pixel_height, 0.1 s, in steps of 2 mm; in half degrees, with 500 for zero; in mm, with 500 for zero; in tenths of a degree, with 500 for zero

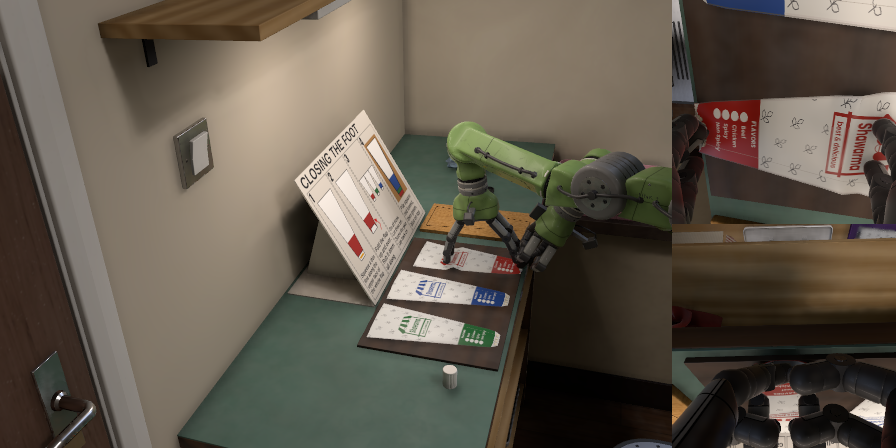R 345 772 1248, -47 86 17, -34 0 -94, 0, tips 0 1 146, 18 11 108, -18 11 108, -18 -11 108. L 266 761 1278, 14 99 -6, -93 15 35, 126, tips 19 74 146, 18 -73 147, -18 -73 147, -18 74 147. Base. Camera 1572, -3 46 89, 100 6 0

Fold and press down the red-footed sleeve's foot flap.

R521263399500500500500t500499501i500500500m500500500r500500500 L478253405501501504500t500500499i500498500m500500499r500498500 B500500500
